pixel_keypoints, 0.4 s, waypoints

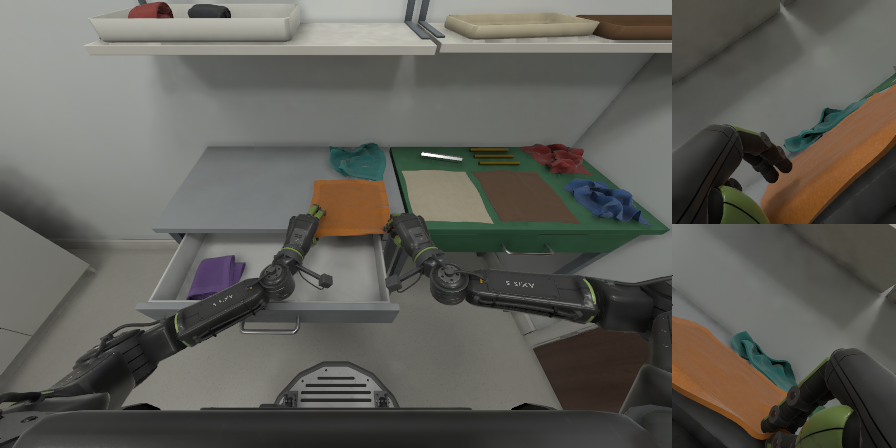R 148 13 620, -18 -2 98, -20 -98 -6, 0, tips 13 40 125, 24 49 125, 6 52 126, -10 43 56, -22 42 51. L -53 7 664, 21 -11 97, -20 97 15, 65, tips 15 -7 125, 24 -87 125, 6 -87 125, -10 -40 66, -22 -39 59. Base. Head 0 50. Camera 1280, 0 -64 -77

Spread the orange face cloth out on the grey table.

R574509500t504518494i498492497m499491496r500500500l500500500 L466509489479520490483482493t500494500i500504500m500505500r500499500l501500500 B500500500
